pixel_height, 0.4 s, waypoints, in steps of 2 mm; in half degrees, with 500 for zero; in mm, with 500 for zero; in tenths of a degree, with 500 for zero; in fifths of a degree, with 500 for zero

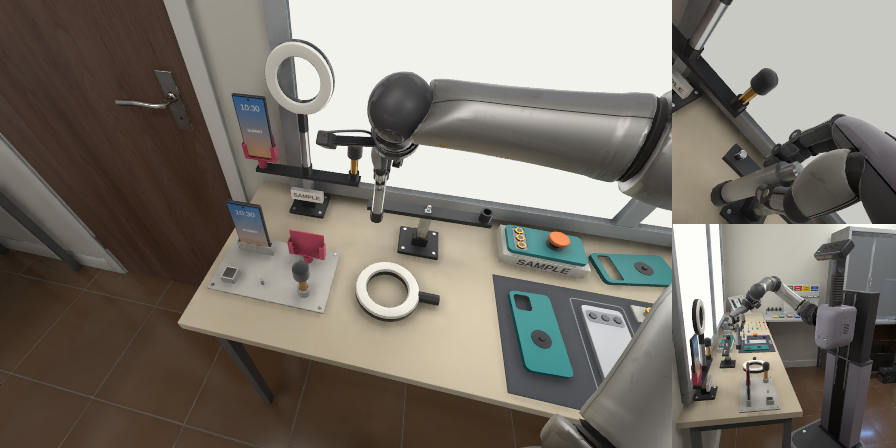R 77 335 407, -1 100 0, 23 0 97, 13, tips 12 24 104, 21 49 106, 6 50 105, -9 35 47. Base. Head -10 48. Camera 1361, 0 74 67, 100 0 0

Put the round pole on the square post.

R436161518500500499488t502514496i498492497m500494497r500500500 B500500500 E501500
